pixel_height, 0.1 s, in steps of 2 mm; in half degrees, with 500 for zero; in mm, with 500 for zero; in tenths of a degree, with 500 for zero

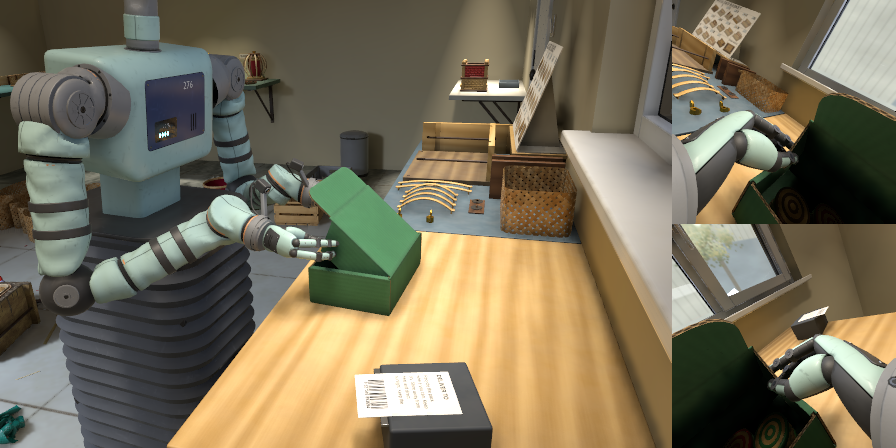R -20 369 862, 95 26 18, 19 -1 -98, 2, tips 15 30 104, 25 45 106, 5 45 106. L 52 367 1057, 59 27 -76, -79 1 -61, 2, tips 13 -34 105, 19 -49 107, 3 -48 106. Base. Camera 1279, -1 35 94, 100 2 0

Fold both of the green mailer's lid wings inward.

R326257445500496501498t502521492i491484493m499490495 L362218446500504501498t503480490i497520492m501509496 B500500500
